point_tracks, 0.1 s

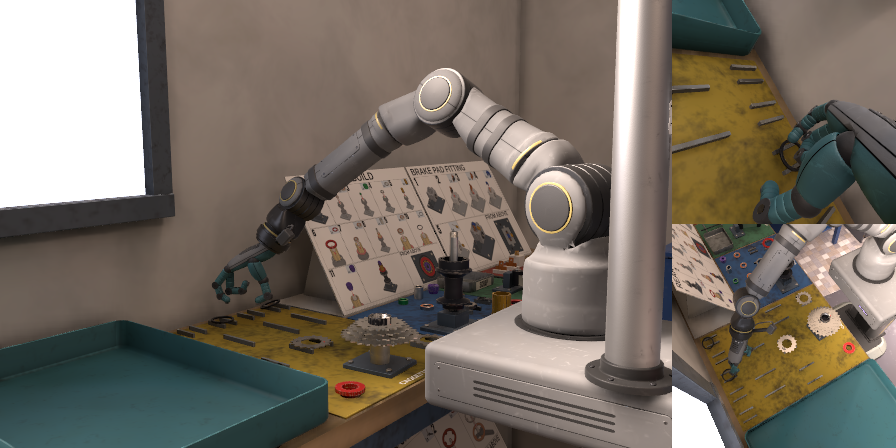R -165 144 1189, 0 100 2, -98 0 19, 30, tips 13 10 91, 13 69 92, 5 37 63. Camera 1147, -1 -99 -13
0: (241.3, 236.3, 1.186)
1: (255.2, 304.2, 1.184)
2: (228.4, 303.6, 1.193)
3: (0.013, 0.010, 0.091)
4: (0.013, 0.069, 0.092)
5: (0.005, 0.037, 0.063)

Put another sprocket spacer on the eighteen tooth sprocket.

0: (224.9, 243.7, 1.219)
1: (236.6, 310.2, 1.215)
2: (212.0, 308.5, 1.231)
3: (0.012, 0.010, 0.091)
5: (0.005, 0.037, 0.062)
